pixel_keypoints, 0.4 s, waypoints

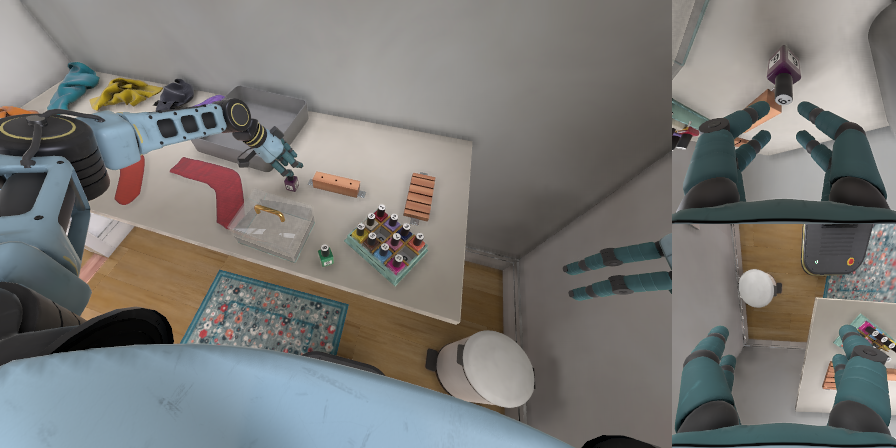R 397 90 349, 2 53 85, -97 -19 14, 112, tips 19 -66 131, 19 66 131, -19 66 131, -19 -66 131. L -128 -175 750, 46 26 85, -44 -76 48, 28, tips 19 22 131, 19 -23 131, -19 -23 131, -19 22 131. Base. Camera 644, -2 -53 -85

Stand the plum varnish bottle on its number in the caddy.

R887540501t500500500i500500500m500500500r500500500 L428383524455411512457418530t500483495i500525492m500524493r500476492 B500500500
